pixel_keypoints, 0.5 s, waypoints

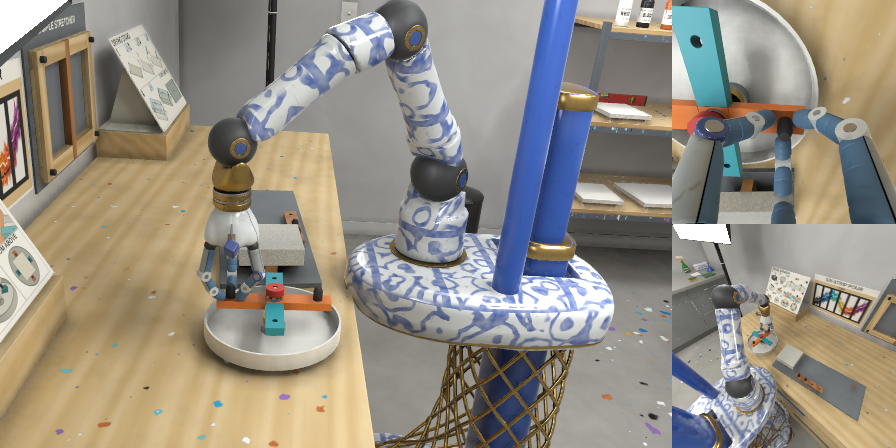R -173 109 1090, -7 92 38, -92 -20 33, 22, tips 0 -18 145, 16 10 146, -18 9 146. Base. Camera 1475, 8 -92 -38

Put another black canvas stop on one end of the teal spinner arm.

R396478493408584492382574495t500495501i504501501m497502501 B500500500
